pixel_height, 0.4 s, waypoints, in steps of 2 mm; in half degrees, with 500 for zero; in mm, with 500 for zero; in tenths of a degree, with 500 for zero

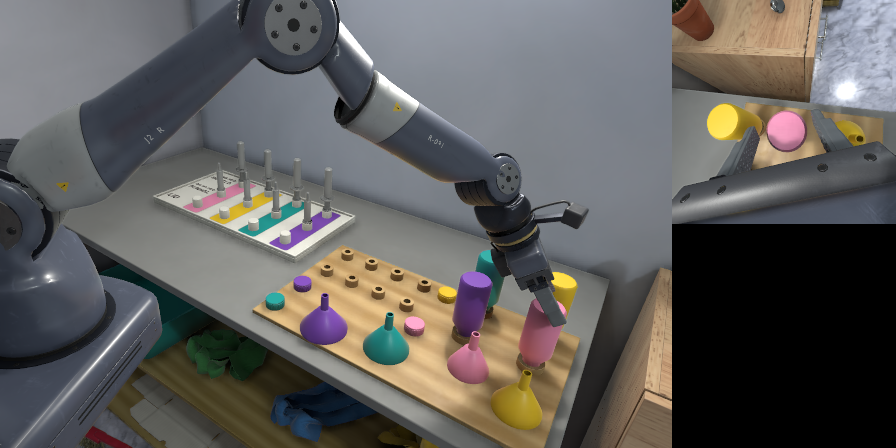R 345 423 567, 56 82 -11, -20 0 -98, 69. Base. Camera 1326, 2 47 88, 100 -4 0

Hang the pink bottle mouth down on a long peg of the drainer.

R545314438
